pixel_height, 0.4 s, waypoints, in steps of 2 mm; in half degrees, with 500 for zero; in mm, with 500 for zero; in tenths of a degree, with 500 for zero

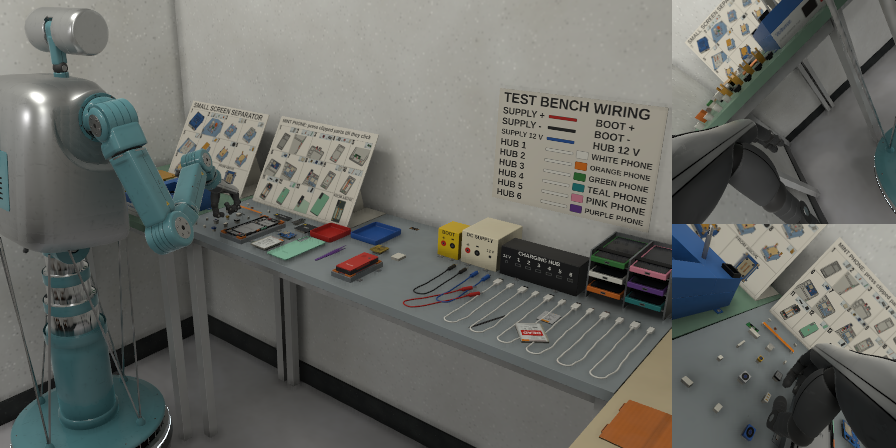R -336 709 1931, 0 100 0, 66 0 75, 7, tips 17 31 107, 18 63 108, 6 43 74. L -939 823 2010, 0 100 0, -67 0 -75, 96, tips 15 12 123, 21 -106 124, 4 -106 125. Base. Camera 1543, 0 36 93, 100 1 0

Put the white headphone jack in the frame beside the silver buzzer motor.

R225224404499499500501t500500500i500500500m500500500 B500500500
